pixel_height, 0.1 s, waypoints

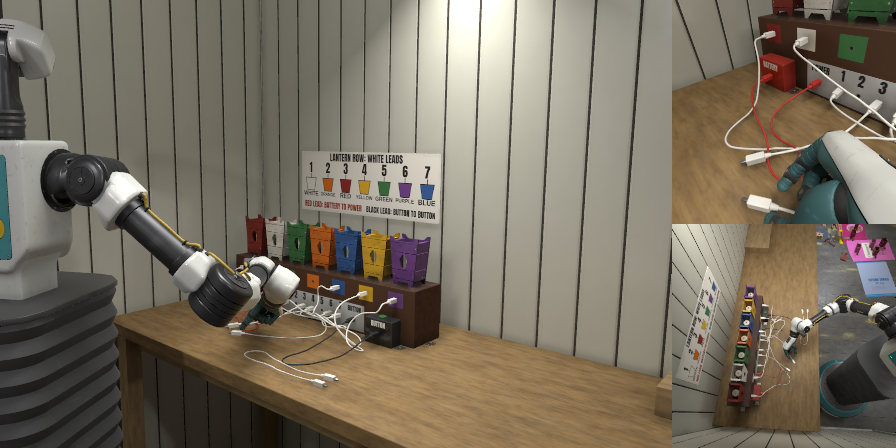R -241 494 1546, -62 77 13, 21 0 98, 11, tips 15 29 125, 15 66 126, 6 43 74, -10 40 66, -21 39 60. Base. Camera 530, 0 14 99, 100 0 0

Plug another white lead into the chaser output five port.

R243324030500500500499t500500500i500500500m500500499r500499499l500500500 B500500500
